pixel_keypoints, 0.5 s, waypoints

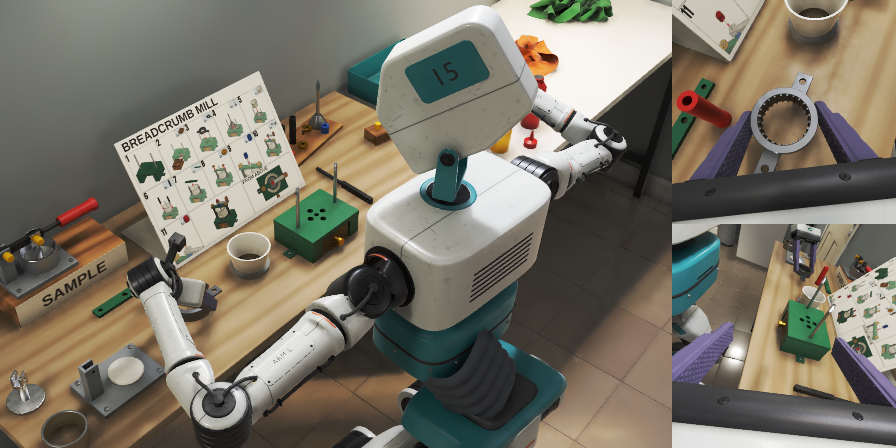R 185 -170 1853, -69 69 -21, -71 -61 35, 128. L -291 155 1653, 10 23 97, 98 14 -14, 79. Base. Camera 1231, 2 -77 -64

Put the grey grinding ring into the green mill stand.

R616334500 L372508497408533498367523497 B500500500
